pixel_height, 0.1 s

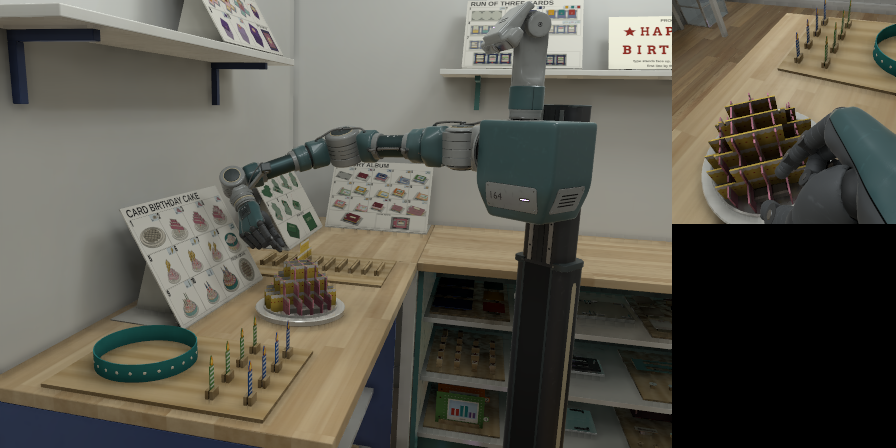R -139 360 1456, 66 75 1, -8 9 -99, 11, tips 15 28 125, 16 65 126, 6 44 74, -10 40 66, -21 39 59. Base. Camera 504, 0 20 98, 100 -2 0

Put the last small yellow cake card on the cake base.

R281242142500520501499t500501500i500500500m500500499r500500499l500500500
